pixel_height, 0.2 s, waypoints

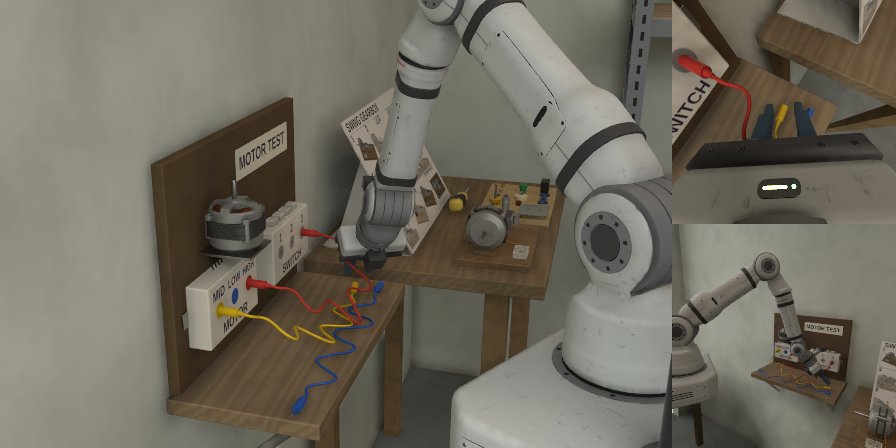R 38 568 1394, -19 74 65, 96 1 27, 29. Base. Camera 619, 0 33 94, 100 1 0

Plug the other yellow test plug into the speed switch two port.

R356271044500502499500 B499500500
